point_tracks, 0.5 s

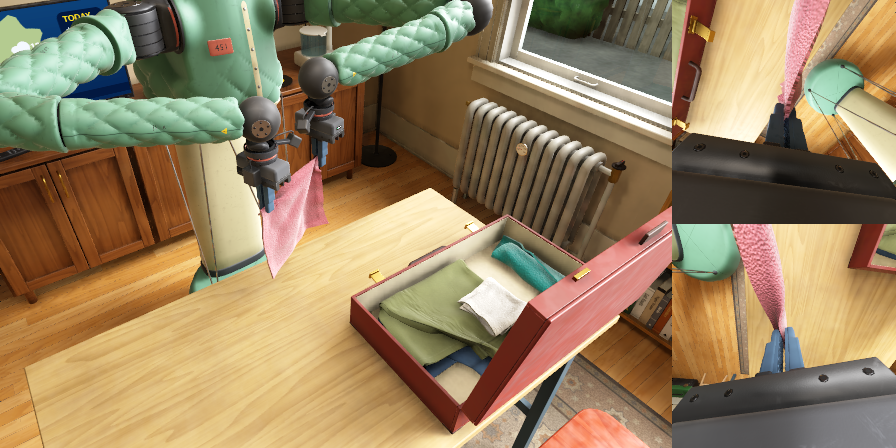R -153 -41 1084, -1 78 63, 82 36 -45, 5. L -40 -156 1198, -1 77 63, -81 -37 45, 3. Base. Camera 939, 1 -78 -63
0: (261.0, 157.6, 1.009)
1: (261.7, 202.4, 1.089)
2: (270.2, 206.3, 1.078)
10: (318.0, 114.3, 1.122)
11: (315.0, 157.6, 1.204)
12: (322.6, 160.6, 1.193)
base: (0.000, 0.000, 0.000)

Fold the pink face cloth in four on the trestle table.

0: (218.8, 164.4, 0.997)
1: (222.8, 208.4, 1.080)
2: (229.5, 213.9, 1.065)
10: (292.5, 125.0, 1.091)
11: (291.5, 168.3, 1.174)
12: (298.3, 172.6, 1.159)
